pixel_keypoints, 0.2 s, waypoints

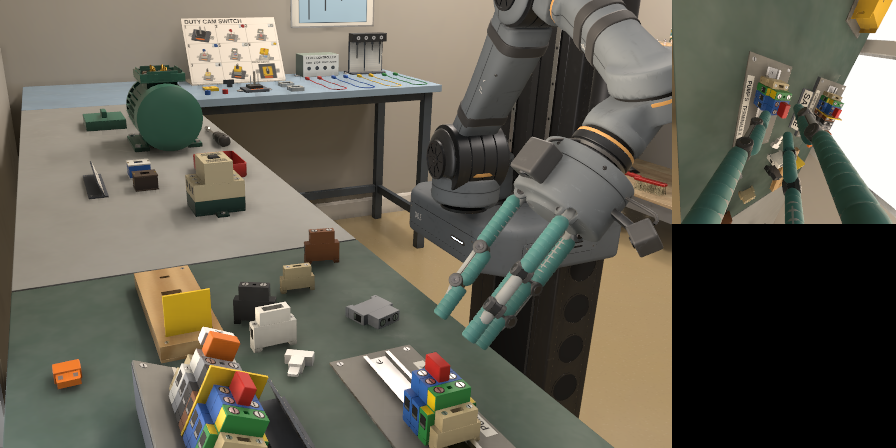R 134 99 671, -60 80 1, 0 2 -100, 43. Base. Camera 437, 1 -94 -35

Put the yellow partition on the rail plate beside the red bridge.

R695499505618633527635653477 B500500500
